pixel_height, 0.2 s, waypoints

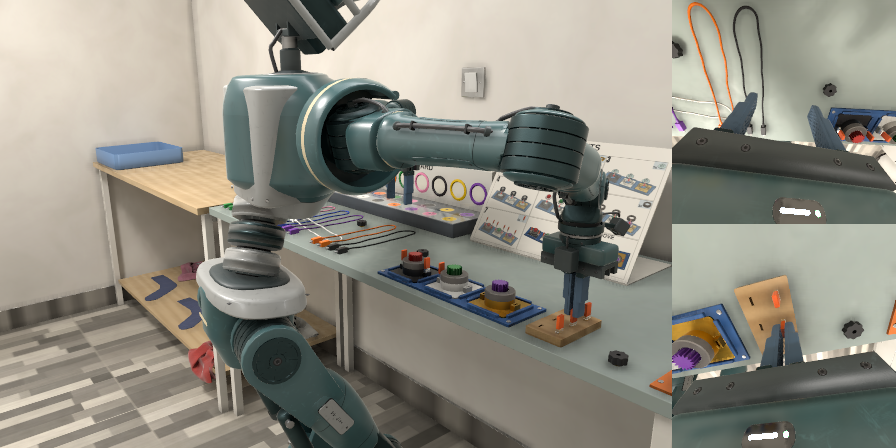R 391 409 916, 1 100 0, 58 0 -81, 5. L 150 325 1438, -1 100 0, 44 0 -90, 70. Base. Camera 456, -1 26 96, 100 3 0

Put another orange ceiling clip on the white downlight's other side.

R574301059500500500495 L398196130500500499500 B500500500
